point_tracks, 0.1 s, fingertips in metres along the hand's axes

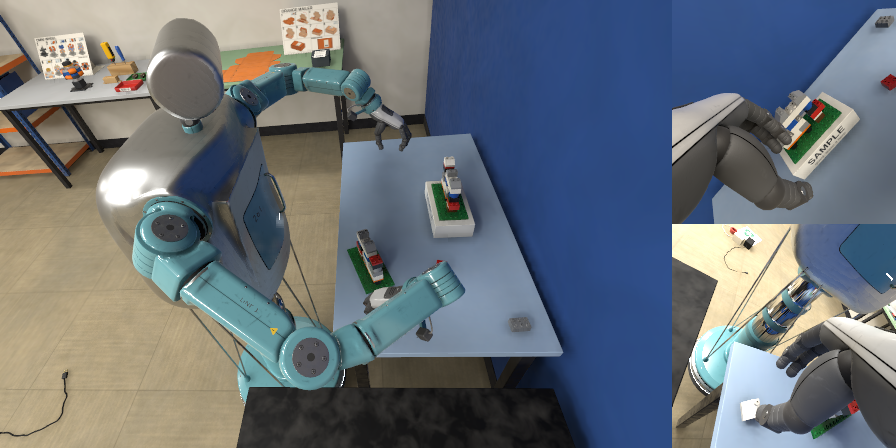R 120 232 830, 10 70 70, -87 -28 41, 47, tips 15 16 124, 21 78 125, 4 78 125. L 178 -250 1122, 11 70 71, -97 -7 22, 48, tips 15 -15 124, 21 -78 125, 4 -78 125. Base. Camera 926, -11 -70 -70
0: (385.3, 291.9, 0.746)
1: (398.7, 326.3, 0.816)
2: (372.4, 315.1, 0.844)
3 thumb: (0.015, 0.016, 0.124)
4 index: (0.021, 0.078, 0.125)
5 middle: (0.004, 0.078, 0.125)
10: (390.5, 110.6, 1.037)
11: (379.7, 145.0, 1.130)
12: (401.2, 145.4, 1.115)
13 thumb: (0.015, -0.015, 0.124)
14 index: (0.021, -0.078, 0.125)
15 middle: (0.004, -0.078, 0.125)
base: (0.000, 0.000, 0.000)

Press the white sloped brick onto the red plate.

0: (382.5, 296.2, 0.793)
1: (396.9, 324.6, 0.870)
2: (369.9, 321.1, 0.885)
10: (390.6, 110.9, 1.038)
11: (379.7, 145.2, 1.130)
12: (401.2, 145.7, 1.115)
13 thumb: (0.015, -0.014, 0.124)
